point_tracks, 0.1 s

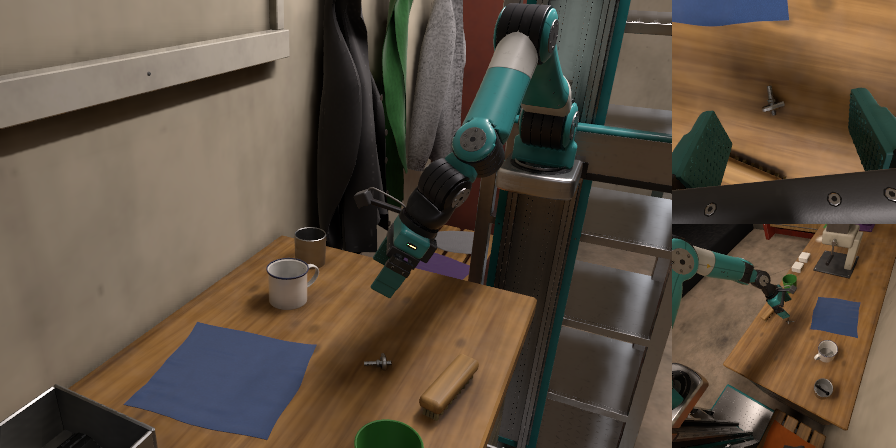R 84 83 1015, -48 78 40, 10 -41 91, 94. Camera 671, 2 -91 -42
0: (421.0, 216.9, 0.967)
1: (382.9, 287.6, 0.963)
2: (384.2, 255.9, 1.066)

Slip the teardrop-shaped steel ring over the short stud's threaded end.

done
